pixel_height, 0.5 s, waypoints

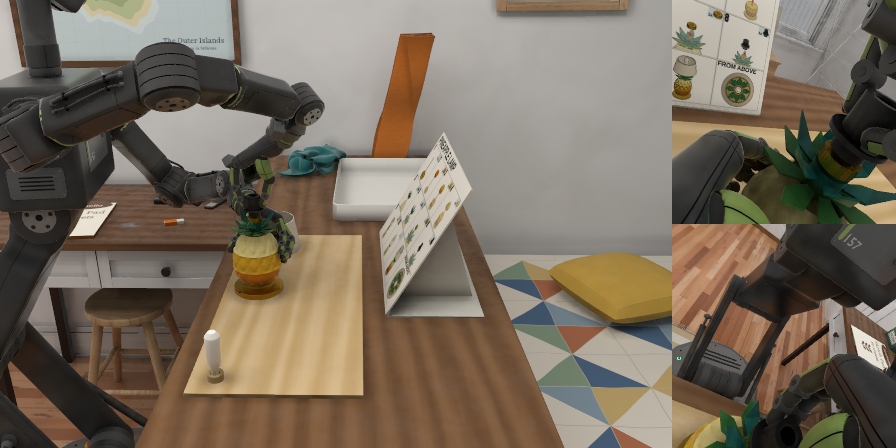R -172 444 1219, -1 100 0, -97 -1 23, 18, tips 14 28 124, 24 60 125, 6 62 125, -10 43 56, -22 42 51. L -166 553 1225, -14 47 -87, -99 0 15, 91, tips 16 10 124, 22 -95 126, 5 -98 126, -12 -97 122, -28 -93 107. Base. Camera 650, 0 38 93, 100 1 0

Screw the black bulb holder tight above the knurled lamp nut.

R253200206501538499482t504527491i497485495m499483493r500500500l501499501 L258250094500499500485t496470503i498521500m500510500r501504500l500500500 B500500500
